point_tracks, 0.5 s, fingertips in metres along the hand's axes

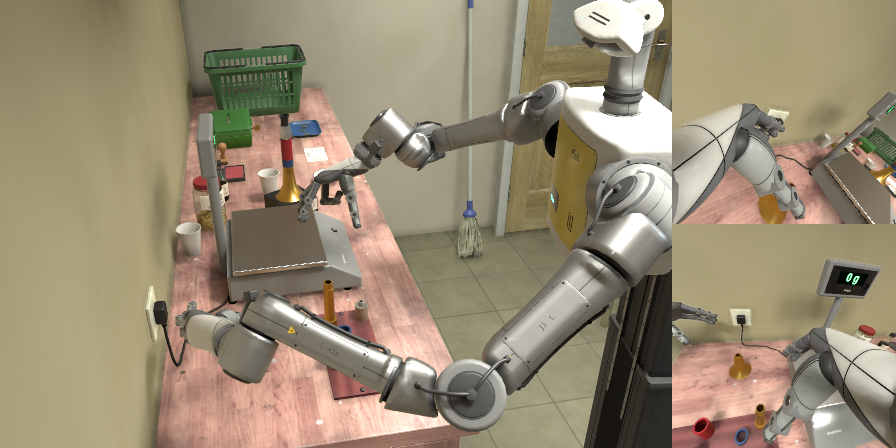R -15 -10 1400, -11 99 8, -94 -13 30, 104, tips 9 -10 133, 26 112 135, 7 113 135, -11 43 71. L -216 166 1226, 15 -10 98, 99 2 -15, 104, tips 9 10 133, 25 -112 135, 7 -113 135, -11 -113 131. Base. Camera 941, -4 -87 -49
0: (334.3, 163.2, 1.390)
1: (355.4, 221.8, 1.381)
2: (301.9, 214.7, 1.419)
3 thumb: (0.009, -0.010, 0.133)
4 index: (0.026, 0.112, 0.135)
5 middle: (0.007, 0.113, 0.135)
6 ring: (-0.011, 0.043, 0.071)
10: (199.1, 326.7, 1.108)
11: (253.0, 311.7, 1.217)
12: (190.4, 308.9, 1.235)
13 thumb: (0.009, 0.010, 0.133)
14 index: (0.025, -0.112, 0.135)
15 middle: (0.007, -0.113, 0.135)
16 ring: (-0.011, -0.113, 0.131)
base: (0.000, 0.000, 0.000)

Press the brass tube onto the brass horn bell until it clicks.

0: (334.5, 163.0, 1.391)
1: (355.7, 221.6, 1.382)
2: (302.2, 214.5, 1.419)
6 ring: (-0.011, 0.043, 0.072)
10: (188.2, 333.0, 1.124)
11: (244.8, 323.6, 1.229)
12: (184.5, 317.1, 1.253)
